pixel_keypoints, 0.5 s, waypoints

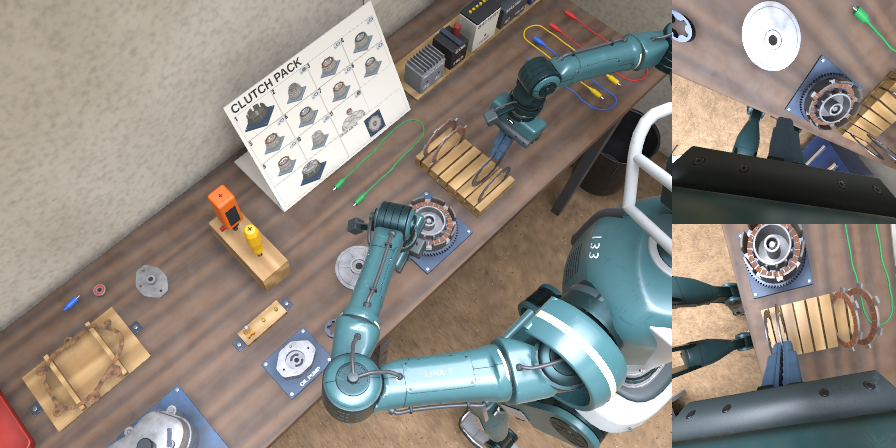R 348 -155 1359, -17 58 80, -67 -66 33, 2. L 142 61 1277, 20 31 93, 46 -87 19, 0. Base. Camera 1328, -4 -43 -90

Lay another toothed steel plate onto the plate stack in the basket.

R662363449638421456633414454 L562517500572535500565552500
